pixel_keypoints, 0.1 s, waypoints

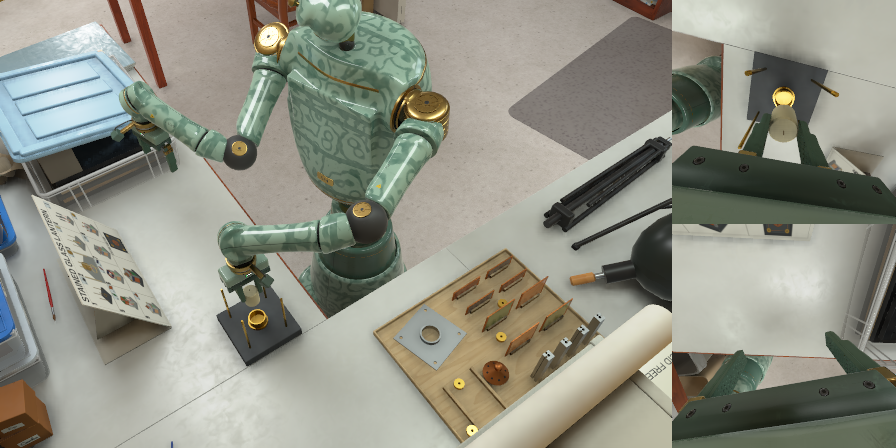R -503 -188 1599, 3 64 77, -77 -48 42, 110. L -213 169 1393, 3 63 77, -83 45 -34, 37. Base. Camera 2142, -2 -64 -77

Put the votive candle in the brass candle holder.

R312352500 L410582540410627538426615536 B500500499
